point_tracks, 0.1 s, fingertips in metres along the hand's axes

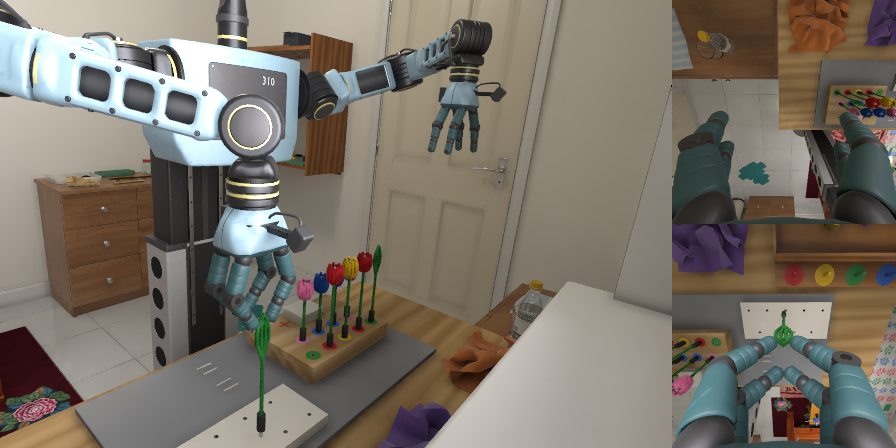R -103 106 504, -6 96 27, -64 17 -75, 13, tips 19 -15 131, 19 14 131, -19 7 128, -19 -8 128. L 260 -171 905, -7 96 27, -65 16 -74, 112, tips 19 66 131, 19 -66 131, -19 -66 131, -19 66 131. Base. Camera 465, 7 -96 -27
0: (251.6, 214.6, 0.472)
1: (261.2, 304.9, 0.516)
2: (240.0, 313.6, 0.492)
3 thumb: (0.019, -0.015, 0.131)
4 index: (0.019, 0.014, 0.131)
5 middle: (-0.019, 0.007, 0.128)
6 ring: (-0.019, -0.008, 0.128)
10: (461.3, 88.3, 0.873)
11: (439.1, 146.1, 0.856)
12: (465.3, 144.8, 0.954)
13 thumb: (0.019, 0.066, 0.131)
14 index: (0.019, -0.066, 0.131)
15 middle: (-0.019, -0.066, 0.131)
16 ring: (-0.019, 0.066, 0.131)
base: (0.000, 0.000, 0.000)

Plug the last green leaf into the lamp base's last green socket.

0: (266.0, 196.7, 0.500)
1: (270.1, 285.1, 0.540)
2: (258.1, 289.5, 0.525)
3 thumb: (0.019, -0.011, 0.129)
4 index: (0.019, 0.007, 0.129)
10: (461.4, 88.3, 0.873)
11: (439.1, 146.0, 0.856)
12: (465.3, 144.9, 0.954)
